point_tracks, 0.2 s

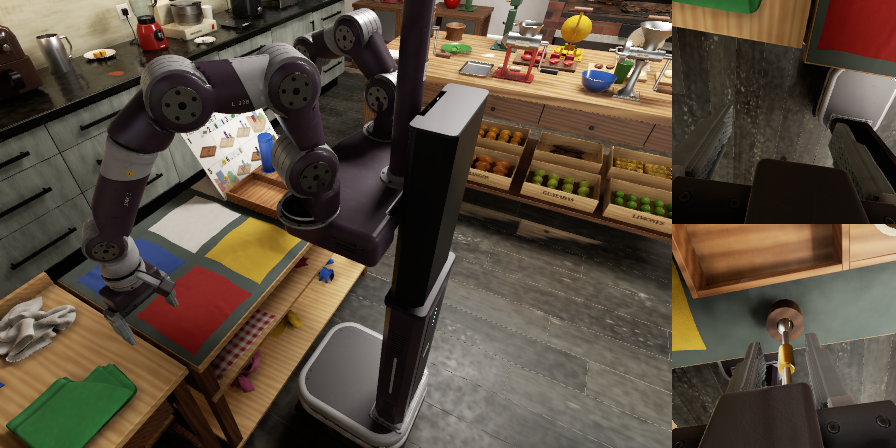R -84 -112 1390, 1 75 66, 49 -58 65, 40. L -377 191 783, 2 75 66, 51 -57 64, 94. Base. Camera 931, -2 -75 -66
0: (309.8, 163.4, 1.311)
1: (307.2, 196.3, 1.370)
2: (316.0, 187.6, 1.409)
10: (127.7, 278.2, 0.705)
11: (171.6, 297.6, 0.820)
12: (125.5, 338.6, 0.747)
base: (0.000, 0.000, 0.000)

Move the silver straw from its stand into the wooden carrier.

0: (309.9, 163.5, 1.312)
1: (307.5, 196.2, 1.372)
2: (315.9, 187.8, 1.409)
10: (127.6, 278.1, 0.705)
11: (171.6, 297.6, 0.820)
12: (125.5, 338.6, 0.747)
